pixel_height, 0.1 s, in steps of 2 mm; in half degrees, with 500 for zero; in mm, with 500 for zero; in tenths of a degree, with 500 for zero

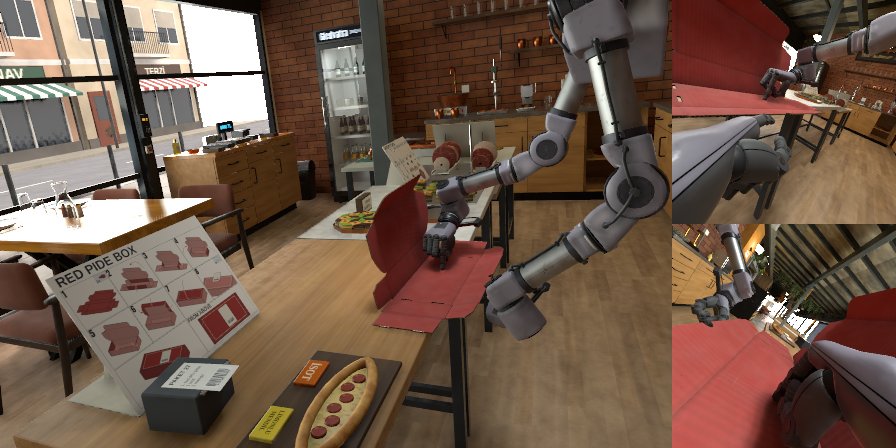R 246 527 1311, -24 89 -39, -48 -46 -75, 0, tips 21 44 80, 21 50 125, 5 43 74, -11 40 66, -27 37 59. L 392 575 1089, 61 57 55, 59 15 -80, 0, tips 33 -78 94, 30 -141 99, 5 -40 64, -11 -38 59, -27 -36 54. Base. Camera 1339, -3 27 96, 99 11 0

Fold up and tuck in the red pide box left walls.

R444269400502500499500t500500500i499492497m500500500r500500500l500500500 L515301393497500510500t500500500i500498497m500500500r500500500l500500500 B500500500
